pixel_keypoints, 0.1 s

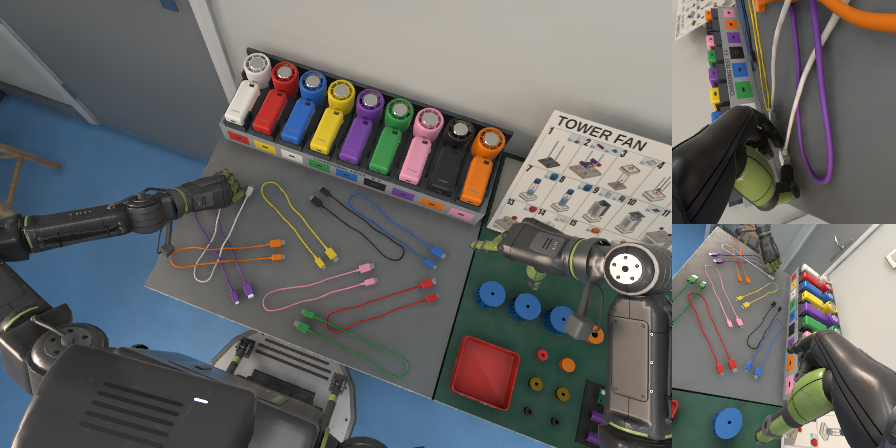R 288 69 748, -1 31 95, -80 -57 18, 72, tips 15 -12 123, 15 106 124, 6 44 75, -10 40 66, -21 39 60. L -263 -98 1031, 3 -50 86, -100 -7 0, 13, tips 17 -27 107, 17 -66 107, 6 -43 74, -10 -40 66, -21 -39 60. Base. Camera 951, 1 -32 -95

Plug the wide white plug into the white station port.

R696531500688581501644537499t500500500i500500500m500500500r500500500l500500500 L375473504383437504393439504t501496500i501504501m500500500r500500500l500500500 B500500500
